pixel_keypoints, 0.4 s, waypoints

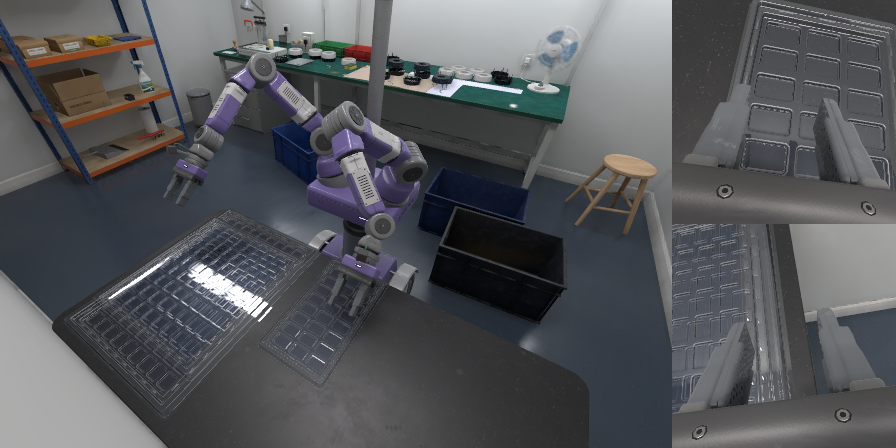R -514 -80 1006, -44 89 -13, -84 -35 40, 50. L 18 208 797, -43 89 -13, -85 -35 40, 50. Camera 742, 1 -76 -65

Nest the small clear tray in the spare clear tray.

R360404509348457511335446510 L542564492510620493534639493
